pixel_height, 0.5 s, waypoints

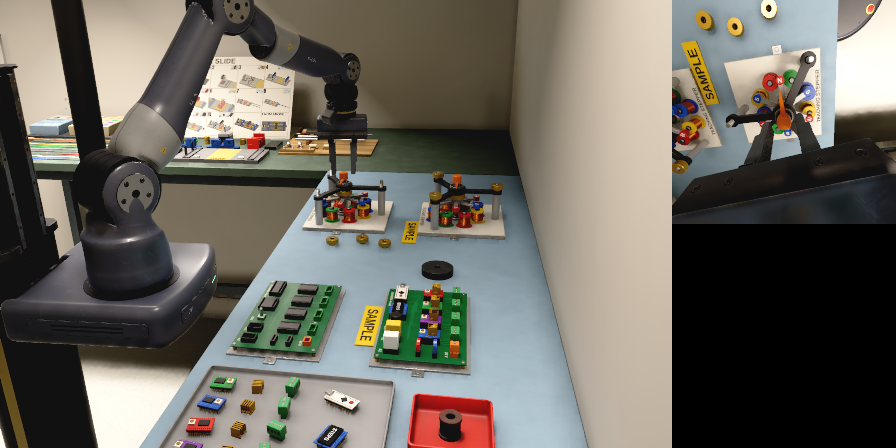R 5 420 1409, 0 100 -1, -100 0 3, 33. Base. Camera 540, -1 37 93, 100 3 0

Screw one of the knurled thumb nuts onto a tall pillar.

R354156162500423500504 B500500500
